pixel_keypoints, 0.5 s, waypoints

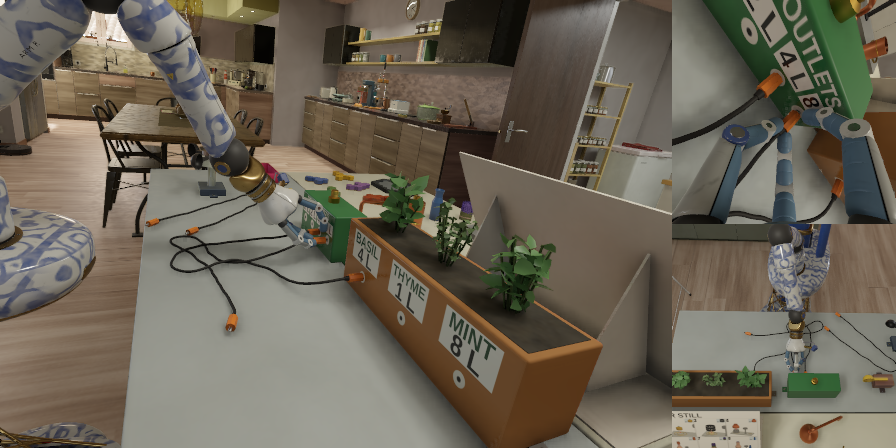R -55 29 878, 59 62 51, 68 -4 -73, 20, tips 0 -10 147, 27 16 146, -11 7 146. Base. Camera 376, 11 -94 -33

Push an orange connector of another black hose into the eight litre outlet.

R446466502478517495485517509t500507497i500500500m507494496 B500500500
